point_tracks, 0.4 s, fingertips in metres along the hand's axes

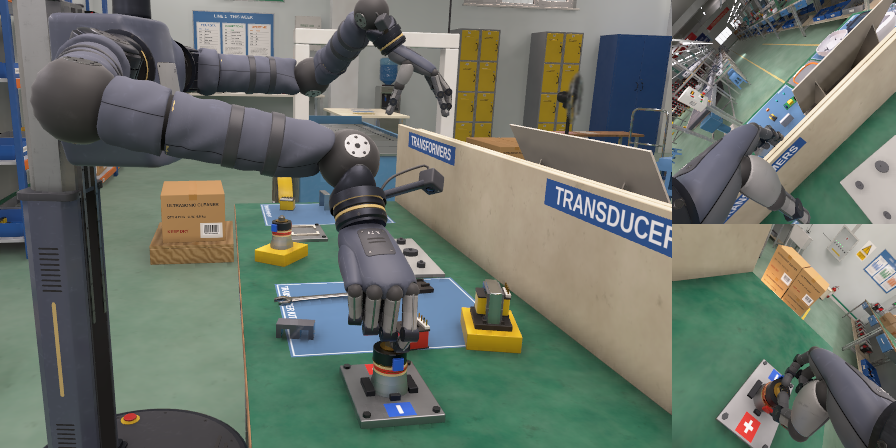R 59 137 675, -1 97 25, 30 24 -92, 2, tips 17 34 106, 19 58 108, 7 45 63, -10 42 56, -22 42 51. L 173 -241 1285, -2 97 24, -100 -3 1, 96, tips 15 12 123, 21 -106 124, 4 -106 125, -13 -107 122, -28 -104 102. Base. Camera 358, 2 -97 -24
0: (391.6, 242.7, 0.646)
1: (383.9, 342.2, 0.685)
2: (391.5, 350.6, 0.665)
3 thumb: (0.017, 0.034, 0.106)
4 index: (0.019, 0.058, 0.108)
5 middle: (0.007, 0.045, 0.063)
6 ring: (-0.010, 0.042, 0.056)
7 little: (-0.022, 0.042, 0.051)
10: (419.9, 50.3, 1.256)
11: (389.3, 108.5, 1.285)
12: (444.2, 109.8, 1.284)
13 thumb: (0.015, 0.012, 0.123)
14 index: (0.021, -0.106, 0.124)
15 middle: (0.004, -0.106, 0.125)
16 ring: (-0.013, -0.107, 0.122)
17 little: (-0.028, -0.104, 0.102)
base: (0.000, 0.000, 0.000)

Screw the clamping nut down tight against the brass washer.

0: (391.6, 242.9, 0.648)
1: (390.5, 343.2, 0.685)
2: (383.2, 349.9, 0.668)
3 thumb: (0.019, 0.042, 0.103)
4 index: (0.020, 0.050, 0.104)
7 little: (-0.021, 0.042, 0.051)
10: (420.3, 50.4, 1.255)
11: (389.6, 108.6, 1.285)
12: (444.5, 110.0, 1.284)
